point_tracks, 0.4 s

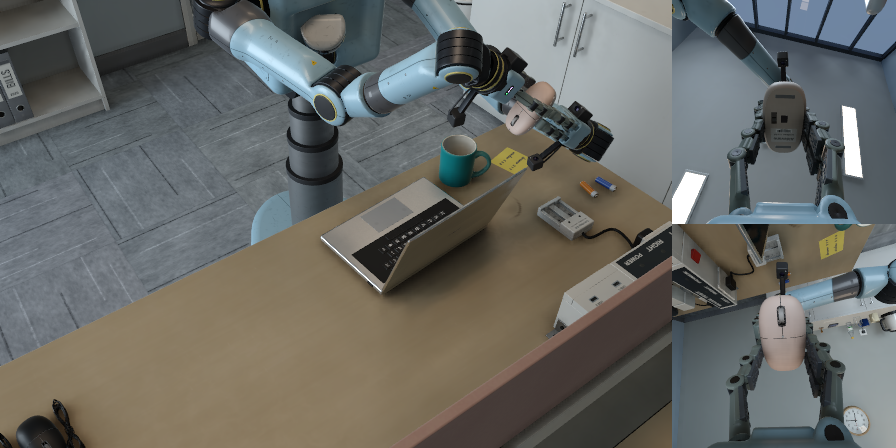R 349 -219 1174, 71 16 69, -41 -71 58, 54. L 357 -207 1194, -70 -17 -69, 42 68 -60, 50. Camera 1022, -2 -71 -70
0: (497.0, 77.3, 1.091)
1: (546.1, 111.4, 1.153)
2: (521.8, 86.3, 1.195)
10: (565.6, 125.9, 1.277)
11: (546.6, 118.9, 1.173)
12: (523.3, 96.3, 1.214)

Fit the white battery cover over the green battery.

0: (496.6, 77.1, 1.092)
1: (548.3, 114.1, 1.149)
2: (519.0, 84.1, 1.201)
10: (565.2, 125.6, 1.275)
11: (545.0, 117.5, 1.173)
12: (523.6, 96.6, 1.211)
